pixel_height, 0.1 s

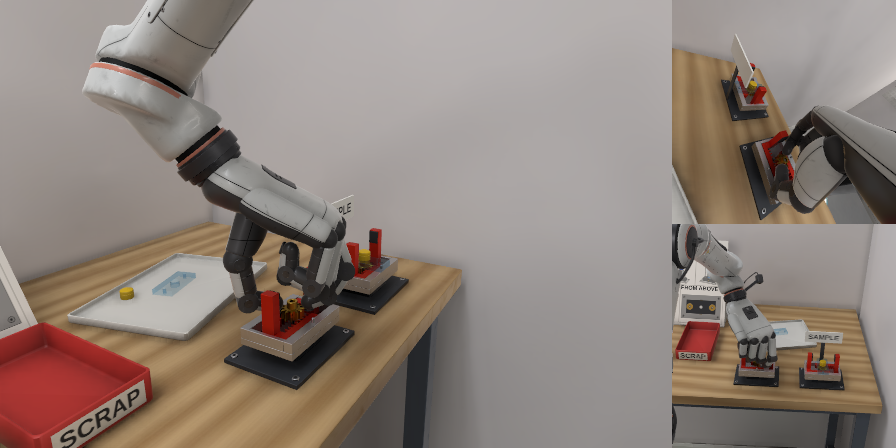R -48 252 485, 0 100 -1, 98 0 19, 9, tips 24 44 155, 25 86 157, 9 64 89, -15 60 80, -32 60 72. Camera 299, 0 28 96, 100 0 0

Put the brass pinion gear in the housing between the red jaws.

R295313046500489500491t501508497i502492497m500499501r500500500l501500500
